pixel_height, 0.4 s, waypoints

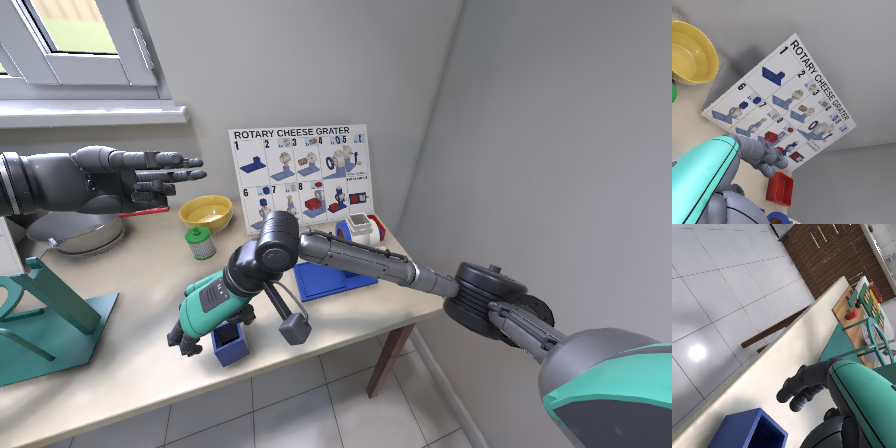R -169 389 188, -14 97 22, -86 0 -52, 67, tips 15 6 124, 24 88 126, 6 88 126, -10 40 66, -21 39 59. L -201 145 297, 95 1 32, 28 -51 -81, 92, tips 15 7 124, 24 -100 125, 6 -100 125, -10 -40 66, -21 -39 60. Base. Camera 471, 3 62 78, 100 -6 0

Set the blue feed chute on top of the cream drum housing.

R225337050500499500491t500505500i500497500m500493500r500500500l500500500 L184164326500500500499t500499500i500500500m500500500r500500500l500501499 B500500500
